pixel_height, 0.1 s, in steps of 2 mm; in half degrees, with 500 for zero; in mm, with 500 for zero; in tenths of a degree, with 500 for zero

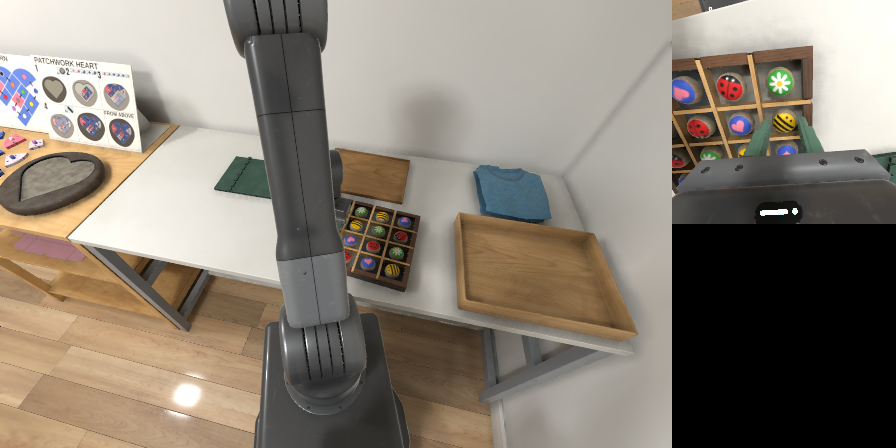R -21 645 510, 0 100 0, -95 0 32, 39. Base. Camera 1512, 0 77 64, 100 0 0

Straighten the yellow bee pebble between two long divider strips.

R326221452500500500540 B500500500
